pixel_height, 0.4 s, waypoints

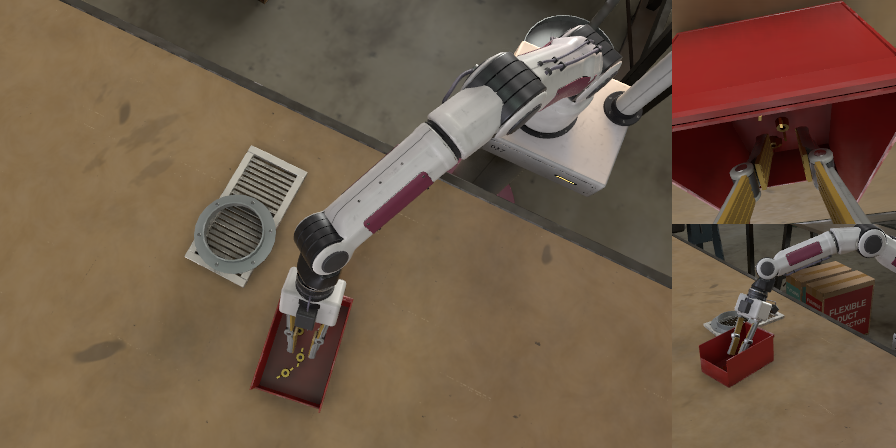R -51 928 11, -14 84 -52, 97 1 -26, 28. Camera 985, 1 97 26, 100 -1 0

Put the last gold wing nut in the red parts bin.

R311311141500500499540
